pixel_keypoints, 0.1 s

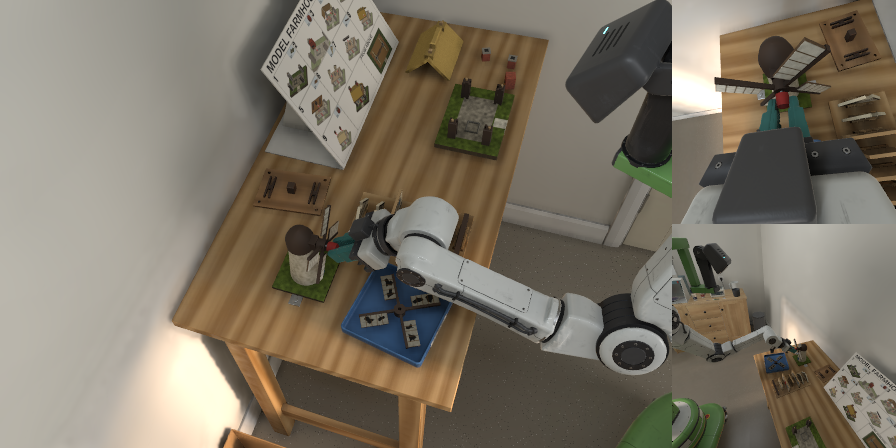R 7 47 1212, -63 19 75, 34 -80 49, 17. Camera 1983, -8 -55 -83

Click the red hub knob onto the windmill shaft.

R546518500499543504503528497
